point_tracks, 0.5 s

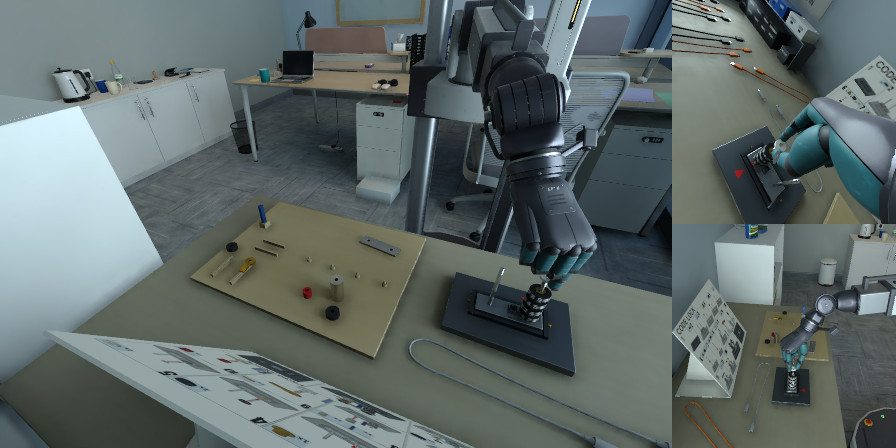R 296 69 427, 14 79 59, 5 59 -81, 0, tips 15 36 122, 16 64 123, 7 32 73, -8 29 67, -17 31 59. Base. Camera 443, -6 -81 -59
0: (573.8, 200.6, 0.356)
1: (542.1, 267.2, 0.435)
2: (550.7, 277.5, 0.419)
3: (0.015, 0.036, 0.122)
4: (0.016, 0.064, 0.123)
5: (0.007, 0.032, 0.073)
6: (-0.008, 0.029, 0.067)
7: (-0.017, 0.031, 0.059)
base: (0.000, 0.000, 0.000)

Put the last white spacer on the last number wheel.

0: (572.1, 202.7, 0.359)
1: (541.1, 269.1, 0.437)
2: (549.7, 279.3, 0.421)
3: (0.017, 0.044, 0.120)
4: (0.017, 0.059, 0.122)
5: (0.007, 0.032, 0.074)
6: (-0.008, 0.029, 0.065)
7: (-0.017, 0.031, 0.060)
